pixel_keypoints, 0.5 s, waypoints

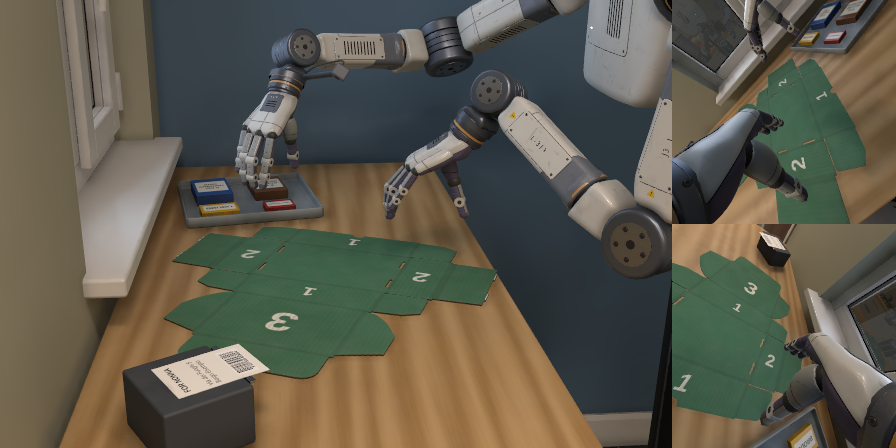R -104 -92 1533, 2 92 38, -47 35 -81, 96, tips 15 -12 123, 21 106 124, 4 106 125, -13 107 122, -28 104 102. L 150 -23 1419, 1 94 34, 99 4 -12, 96, tips 15 12 123, 21 -106 124, 4 -106 125, -13 -107 122, -28 -104 102. Base. Camera 579, 0 -94 -35

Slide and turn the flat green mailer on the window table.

R438323500 L601379458630500435570480479 B500500500
